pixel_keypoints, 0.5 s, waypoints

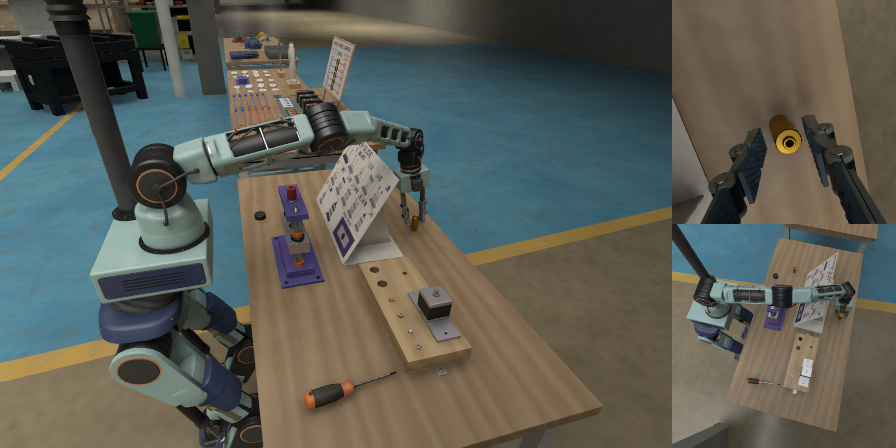R 263 -21 1262, 18 81 56, 95 -29 11, 40. Base. Camera 699, 0 -85 -53

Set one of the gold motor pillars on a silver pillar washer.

R575443500573491501581487499 B500500500
